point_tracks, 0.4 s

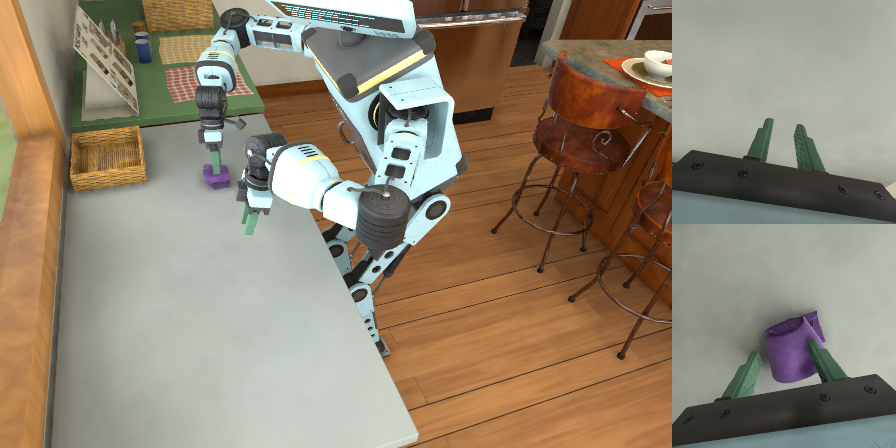R -365 -179 1562, -1 90 44, 17 44 -88, 65. L -210 1 1206, -30 77 56, 30 64 -71, 30. Base. Camera 1741, 5 -75 -65
0: (212.4, 126.6, 1.509)
1: (216.8, 160.4, 1.600)
2: (215.7, 169.7, 1.524)
10: (257.1, 182.4, 1.138)
11: (248.4, 230.4, 1.188)
12: (244.6, 217.0, 1.223)
base: (0.000, 0.000, 0.000)

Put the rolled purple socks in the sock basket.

0: (212.4, 129.6, 1.516)
1: (216.8, 163.6, 1.604)
2: (215.7, 172.3, 1.530)
10: (257.1, 182.5, 1.138)
11: (248.4, 230.5, 1.188)
12: (244.6, 217.1, 1.223)
